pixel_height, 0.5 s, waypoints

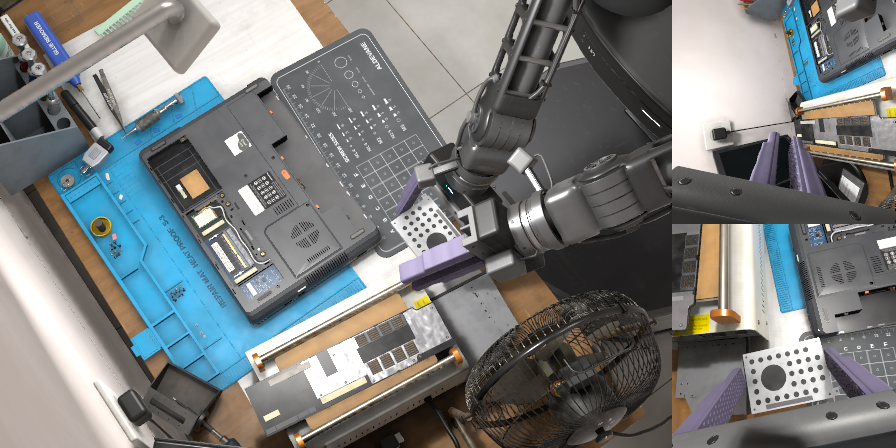R 88 1473 517, -31 92 -23, -59 0 81, 99. L 57 1244 384, -81 56 -18, 58 81 -11, 15. Camera 1568, -3 94 34, 100 3 0

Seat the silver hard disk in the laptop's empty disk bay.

R338179112501501500494 L451290225508473531500
